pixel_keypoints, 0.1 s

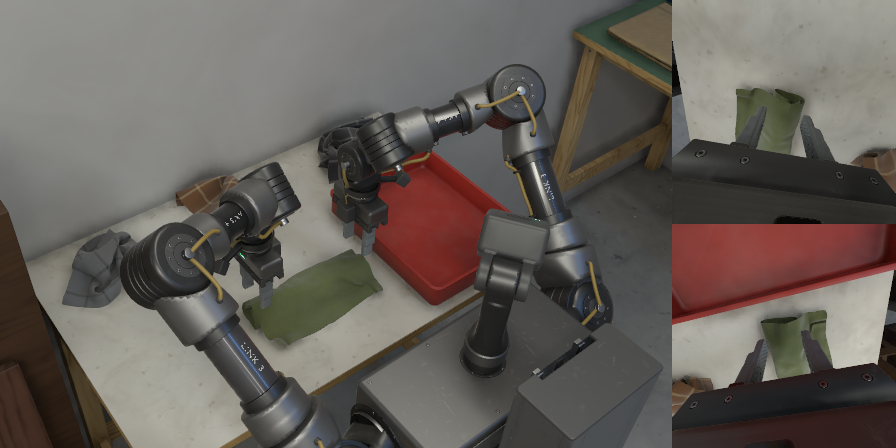R 42 31 1606, -4 73 69, 60 57 -57, 47. L -144 122 1500, -3 72 69, -60 -57 56, 48. Base. Camera 1212, 3 -72 -69

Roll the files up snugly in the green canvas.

R523454499509509499530539499 L418529501410581501431615501 B500500500
